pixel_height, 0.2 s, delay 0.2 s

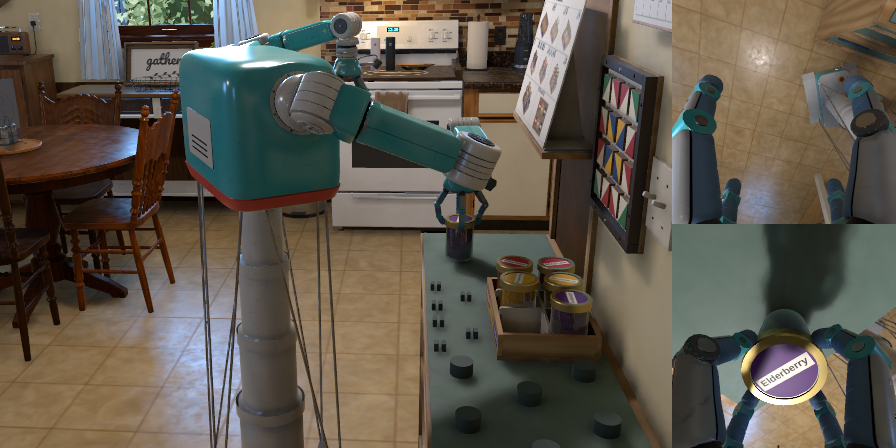R 286 583 1721, 0 100 0, -100 0 9, 65, tips 0 -39 123, 40 0 123, 0 40 123, -39 0 123. L 25 368 2133, 0 100 0, 83 0 -55, 126, tips 0 73 123, 73 0 123, 0 -73 123, -73 0 123. Base. Camera 687, -1 32 95, 100 2 0

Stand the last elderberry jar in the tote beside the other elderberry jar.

R460213131500500500485t500523493i466500488m500466488r533500488 L347102319 B500500500
